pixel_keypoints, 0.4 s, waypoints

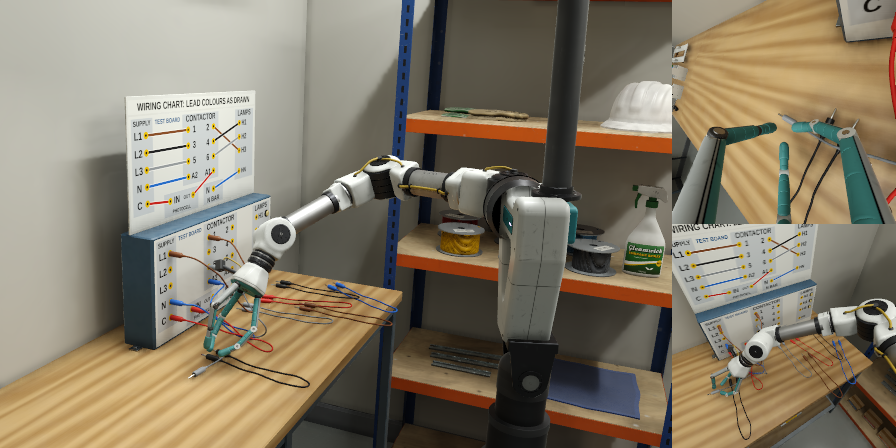R -268 271 1433, -44 84 -32, 43 52 74, 27, tips 0 -20 199, 17 10 199, -18 10 199. Base. Camera 1525, 5 -97 -24

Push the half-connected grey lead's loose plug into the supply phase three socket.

R387632491358704492373713498t500500500i501500500m500500500 B500500500
